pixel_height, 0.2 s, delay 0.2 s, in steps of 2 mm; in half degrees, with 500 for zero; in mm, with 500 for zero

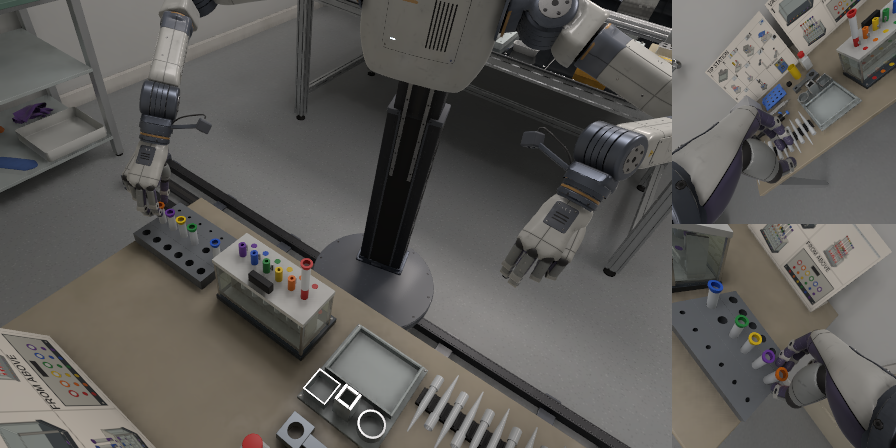R -324 716 740, 0 100 0, -22 0 -97, 24, tips 15 28 125, 24 66 126, 6 67 125, -10 41 66, -21 39 59. L 344 551 471, 0 100 0, 67 0 74, 16, tips 15 -31 124, 24 -62 125, 7 -63 125, -10 -40 66, -21 -39 59. Camera 1593, 6 71 70, 100 -9 0

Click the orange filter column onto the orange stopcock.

R160207433500500500483t500509500i500489500m500492500r500500499l500500500 L517269521500500500499t500500500i500500500m500501500l500500500
